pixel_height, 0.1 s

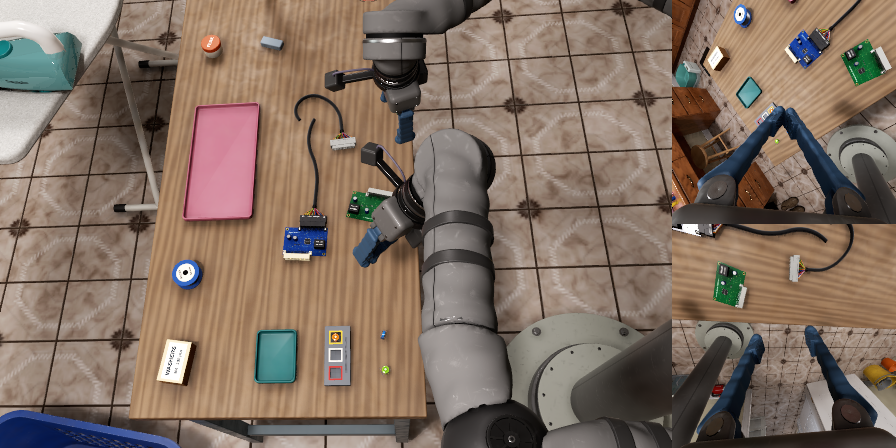R 18 879 595, 2 98 17, -27 -16 95, 66. L -40 869 338, -48 87 -10, 71 45 54, 0. Camera 1027, -9 91 41, 100 10 0

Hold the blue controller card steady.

R384114134505549510500 L349244144526456516500
